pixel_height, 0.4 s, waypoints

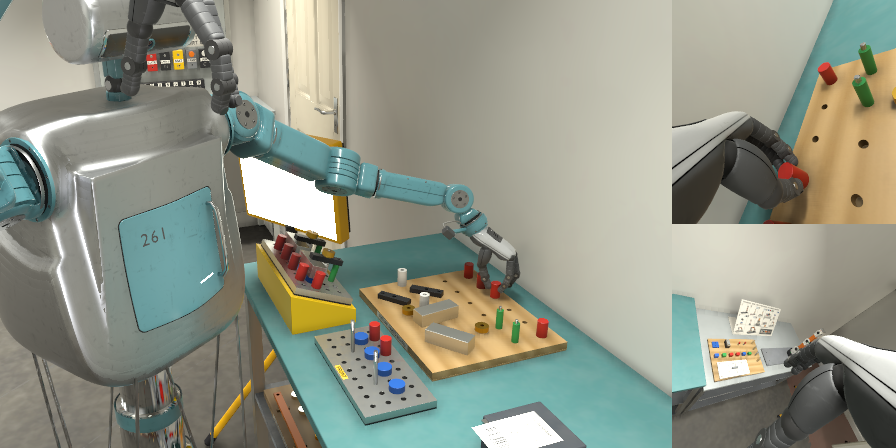R -141 107 597, 0 100 0, 84 0 -54, 96, tips 15 -12 123, 21 106 124, 4 106 125. L 358 712 1405, 0 100 0, -95 0 32, 14, tips 15 -31 124, 24 -59 126, 6 -62 125. Base. Camera 767, -1 37 93, 100 2 0

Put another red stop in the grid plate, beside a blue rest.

R175088661 L490272096500510500486t502479493i498511496m500510496 B500500500
